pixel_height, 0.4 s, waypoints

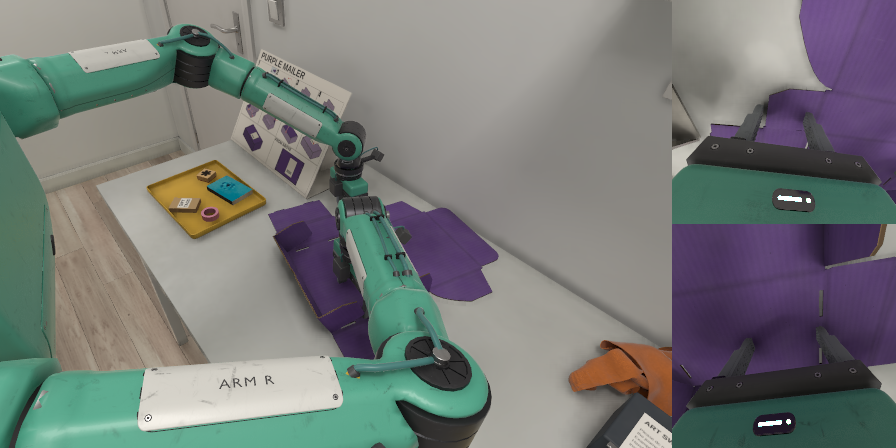R 52 646 523, 0 100 0, 47 0 -88, 92. L 45 646 780, 2 100 -6, 45 -6 -89, 60. Base. Camera 660, 1 65 76, 100 -2 0

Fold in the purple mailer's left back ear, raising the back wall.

R353298001499500500501 L350216018499500500499 B500500500
